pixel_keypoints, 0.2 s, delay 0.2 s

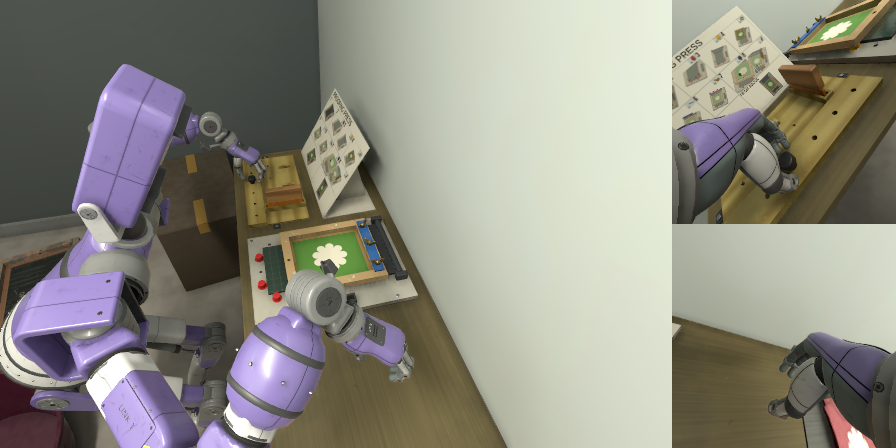R 75 244 646, 0 70 71, 98 14 -13, 46, tips 15 17 125, 21 77 126, 4 77 126, -13 77 122. L -301 -166 1267, 0 70 71, -99 -8 8, 40, tips 15 -19 124, 24 -75 126, 6 -74 125, -10 -40 66. Base. Camera 822, 0 -71 -71

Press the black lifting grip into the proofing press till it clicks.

R547649500522694501559705499t500499500i500499500m500500500r500499500 L409386500408428500422430501t500497500i500505500m500504500r500500500 B500500500
